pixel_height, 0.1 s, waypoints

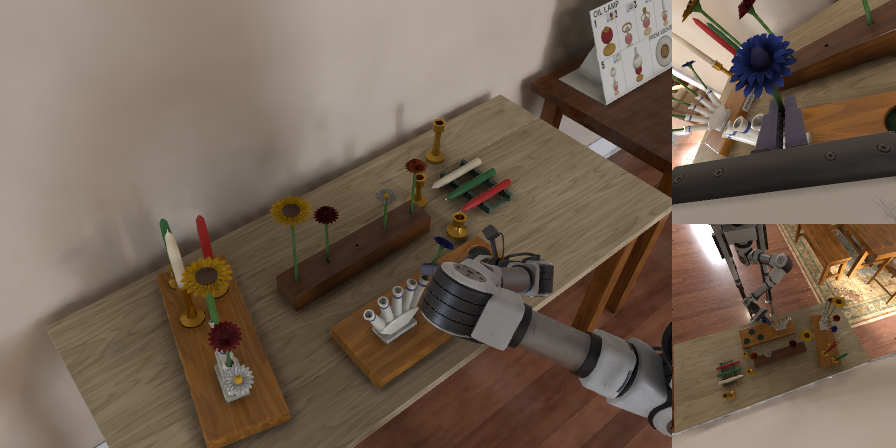R 183 1038 875, -86 32 38, 50 45 74, 5. Base. Camera 1202, -1 72 70, 100 1 0

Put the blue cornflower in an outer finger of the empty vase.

R427268164500500500517 B500500500
